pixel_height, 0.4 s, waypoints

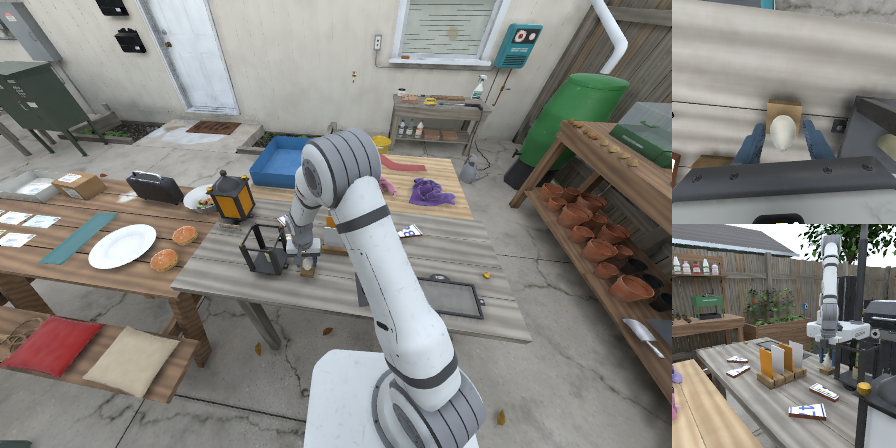R -109 706 475, 0 100 0, -100 0 -4, 50. Base. Camera 760, 0 72 69, 100 0 0

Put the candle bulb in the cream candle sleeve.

R306262055500500500480 B500500500
